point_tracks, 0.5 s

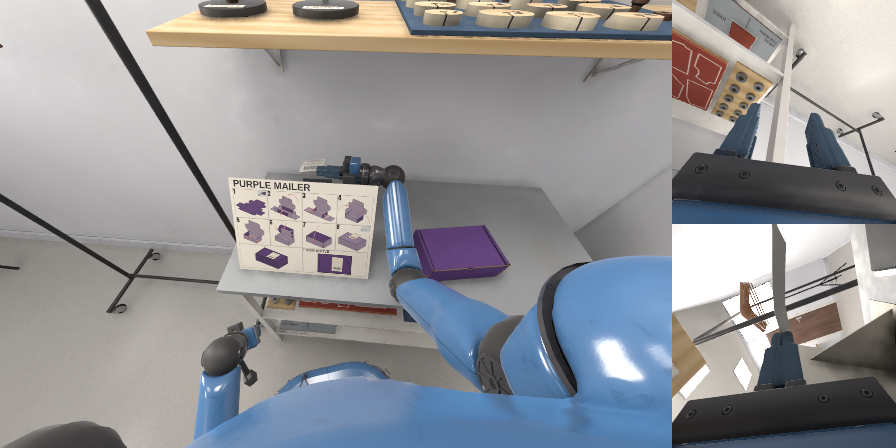R -48 -168 709, -98 -13 14, -1 75 66, 0. L -272 339 687, -15 27 95, -93 29 -23, 55. Base. Head -12 52. Camera 1516, 0 -62 -78
0: (357.6, 173.6, 0.693)
1: (319.8, 167.0, 0.703)
2: (320.0, 172.7, 0.716)
10: (235.5, 343.1, 0.572)
11: (233.7, 338.7, 0.678)
12: (258.5, 328.8, 0.695)
base: (0.000, 0.000, 0.000)
head: (-0.202, 0.899)

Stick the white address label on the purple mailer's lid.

0: (357.7, 172.7, 0.690)
1: (319.7, 166.0, 0.700)
2: (319.9, 171.7, 0.713)
10: (235.5, 343.1, 0.572)
11: (240.8, 335.9, 0.683)
12: (251.6, 331.6, 0.690)
